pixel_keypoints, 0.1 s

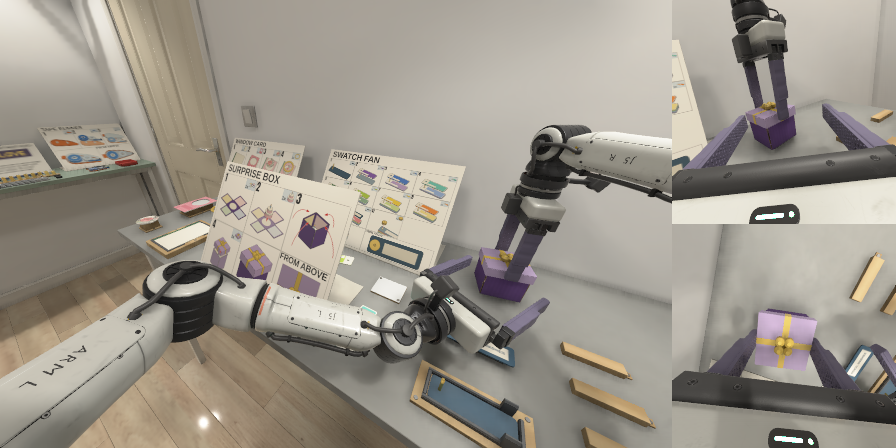R 392 87 515, 0 88 47, -35 44 -82, 87. L 317 112 438, 89 -22 40, 46 42 -78, 128. Base. Camera 1246, 0 -88 -48

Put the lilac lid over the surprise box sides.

R685491519660541510671579524 L619617499705624499626553499 B500500500
